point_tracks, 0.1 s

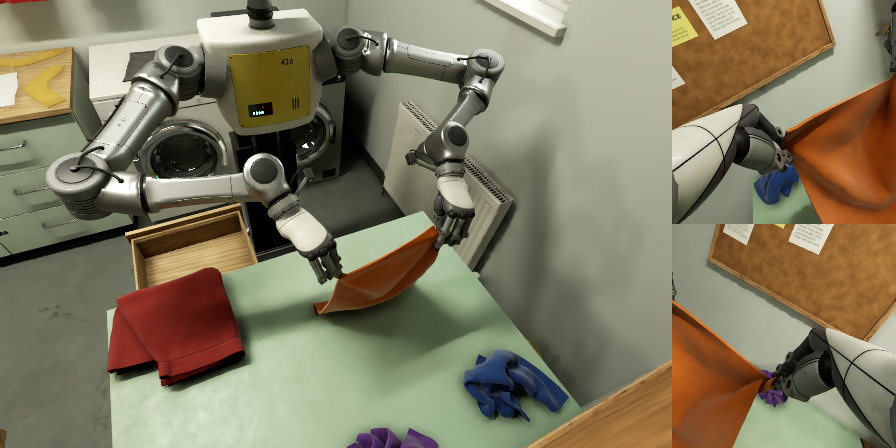R -9 96 742, 30 77 56, 53 35 -77, 0, tips 18 47 133, 27 57 137, 6 46 131, -11 51 131. L 240 41 839, -13 90 42, -22 -44 87, 0, tips 19 -51 133, 27 -60 137, 5 -41 130, -11 -51 132. Base. Camera 1748, 5 -66 -75
0: (310.8, 225.0, 0.675)
1: (328.2, 268.4, 0.750)
2: (333.4, 272.9, 0.734)
3: (0.018, 0.047, 0.133)
4: (0.027, 0.057, 0.137)
5: (0.006, 0.046, 0.131)
6: (-0.011, 0.051, 0.131)
10: (453.9, 191.9, 0.788)
11: (437.7, 238.7, 0.848)
12: (441.8, 242.9, 0.830)
13: (0.019, -0.051, 0.133)
14: (0.027, -0.060, 0.137)
15: (0.005, -0.041, 0.130)
16: (-0.011, -0.051, 0.132)
base: (0.000, 0.000, 0.000)

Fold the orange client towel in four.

0: (314.7, 240.0, 0.678)
1: (331.5, 281.3, 0.754)
2: (336.6, 286.1, 0.738)
3: (0.024, 0.086, 0.110)
4: (0.018, 0.028, 0.123)
5: (0.005, 0.042, 0.128)
10: (456.6, 205.1, 0.791)
11: (440.1, 250.5, 0.851)
12: (444.3, 255.0, 0.834)
13: (0.024, -0.088, 0.110)
14: (0.018, -0.029, 0.122)
15: (0.005, -0.039, 0.128)
16: (-0.011, -0.052, 0.132)
